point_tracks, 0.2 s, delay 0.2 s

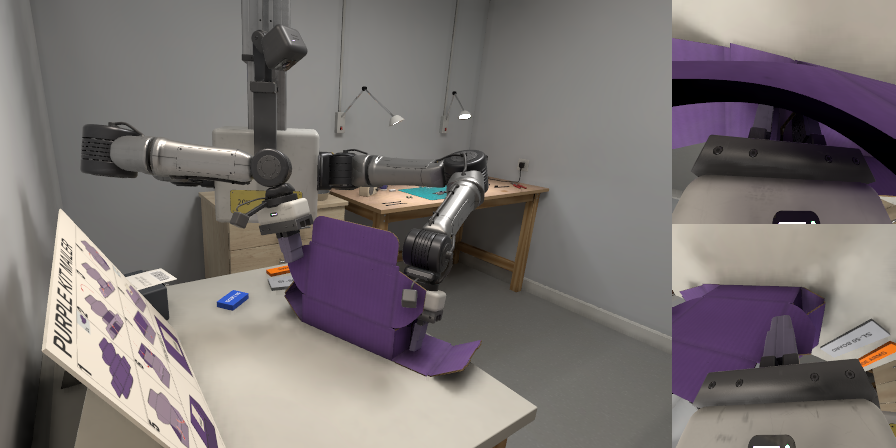R -84 60 777, 23 97 12, -83 13 55, 0. L 135 219 742, -21 98 3, -84 -19 51, 25. Base. Camera 437, 4 -96 -29
0: (277.7, 194.0, 0.763)
1: (296.3, 252.8, 0.772)
2: (288.6, 253.6, 0.783)
10: (420.0, 276.9, 0.739)
11: (395.5, 334.8, 0.754)
12: (417.7, 342.9, 0.731)
base: (0.000, 0.000, 0.000)

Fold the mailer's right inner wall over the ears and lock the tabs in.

0: (277.3, 194.1, 0.765)
1: (296.0, 252.7, 0.774)
2: (288.2, 253.5, 0.785)
10: (418.9, 282.8, 0.748)
11: (400.1, 342.1, 0.756)
12: (409.9, 345.8, 0.746)
